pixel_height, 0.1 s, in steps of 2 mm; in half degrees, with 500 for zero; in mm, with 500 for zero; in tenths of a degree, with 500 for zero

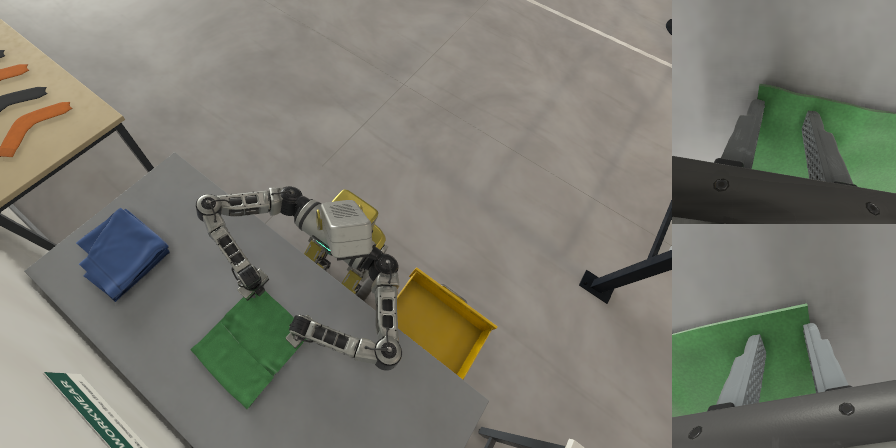R -232 1401 348, -1 100 -1, 66 1 75, 34. L -48 1401 181, 0 100 0, -67 -1 -75, 34. Base. Camera 2217, 5 91 42, 100 -6 0

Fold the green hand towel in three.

R256290406500500499492 L301334405501500499490 B500500500
